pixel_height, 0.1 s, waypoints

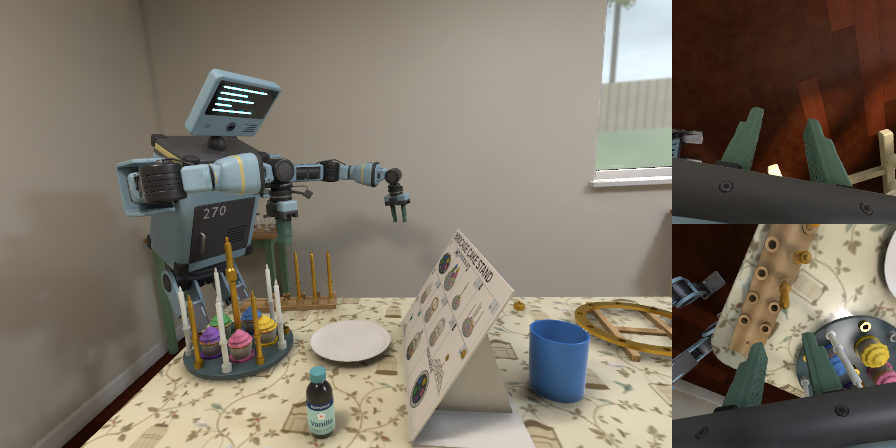R -171 242 1048, -1 100 1, 57 1 -82, 34. L 283 319 1663, 12 99 2, 78 -8 -62, 40. Base. Camera 470, -1 19 98, 100 6 0

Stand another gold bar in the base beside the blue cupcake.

R294248196500500499500 L399218153500500500500 B499500500
